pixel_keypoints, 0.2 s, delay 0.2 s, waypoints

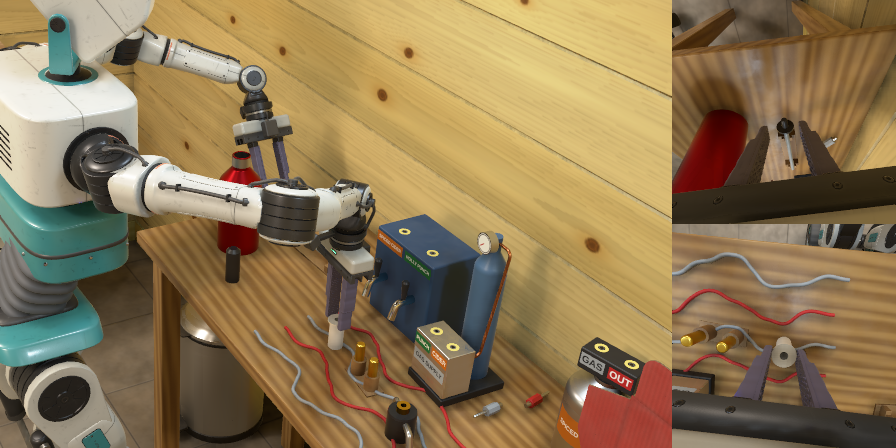R 4 177 1856, -9 86 49, -49 -47 74, 37. L -139 -79 2249, 21 97 8, 82 -22 54, 46. Base. Camera 1131, 9 -87 -49

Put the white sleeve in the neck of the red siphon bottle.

R508549497508640498495619496 L428372500452443501426452499 B500500500
